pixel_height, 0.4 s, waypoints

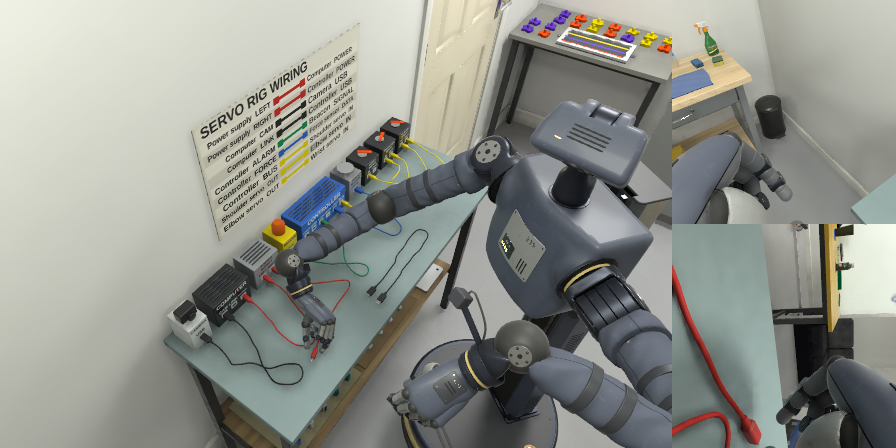R -50 1134 639, -20 74 -64, 96 0 -30, 11, tips 15 28 125, 15 65 126, 6 44 74, -10 40 66, -22 39 60. L 111 790 363, -32 88 34, 76 3 65, 9, tips 16 -30 124, 15 -64 125, 6 -43 74, -10 -40 66, -22 -39 59. Base. Camera 1172, 0 73 68, 100 0 0

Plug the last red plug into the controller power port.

R315349014500500500499i500499500m500500500r500500500l500500500 L401390382t500500500i500500500m500500500r500500500l500500500 B500500500
